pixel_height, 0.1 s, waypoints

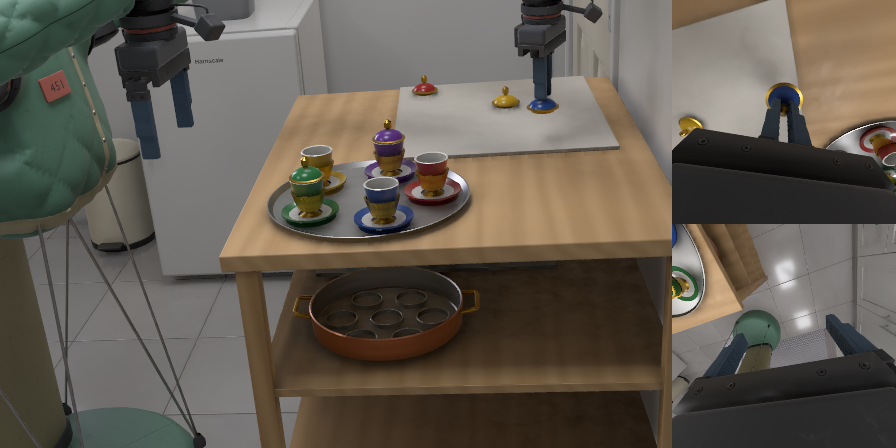R -242 352 1138, 0 100 0, -20 0 -98, 110. L 317 486 1626, 1 100 1, -52 1 -86, 12. Base. Camera 594, -4 40 92, 100 9 0

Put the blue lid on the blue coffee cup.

R168131243500500500500 L517096115499502501488 B500500500
